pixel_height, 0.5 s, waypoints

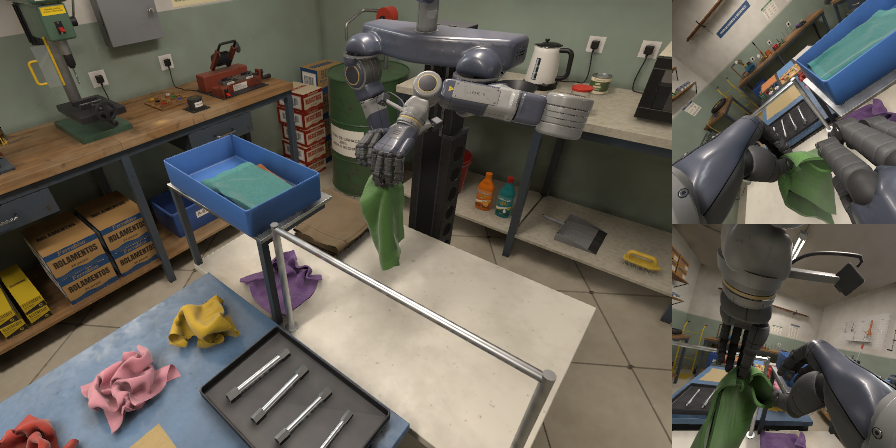R 77 483 923, -35 58 -74, -65 -72 -25, 23, tips 14 28 124, 21 66 125, 4 66 125, -13 67 121, -27 69 109. L 90 486 847, -12 98 -13, 66 18 73, 0, tips 14 -41 124, 21 -56 126, 5 -57 126, -12 -48 121, -28 -51 109. Base. Camera 845, -3 58 81, 100 5 0

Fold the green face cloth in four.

R369173352500500500501t500499500i500500500m500499500r500501500l500500500 L381179360500501500499t507461477i499524489m500512493r500500500l500500500 B500501500
